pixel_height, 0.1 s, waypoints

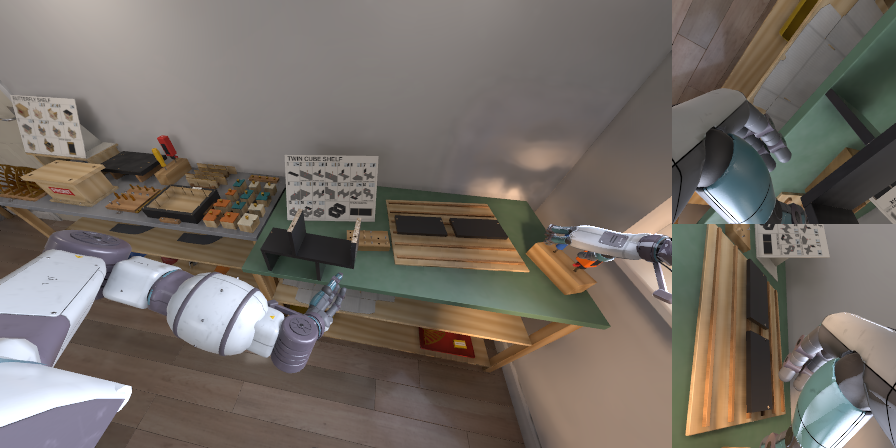R 711 537 436, 33 80 50, -77 -8 64, 64, tips 21 16 153, 30 101 155, 6 100 155. L 5 624 358, 50 1 86, 0 -100 1, 51, tips 21 -22 153, 30 -93 155, 6 -93 155. Base. Camera 755, 0 71 71, 100 0 0

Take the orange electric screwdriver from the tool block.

R585243236489518516499t500500500i500500500 L337284131500500500499t500499500i500500500m500501500 B500500501
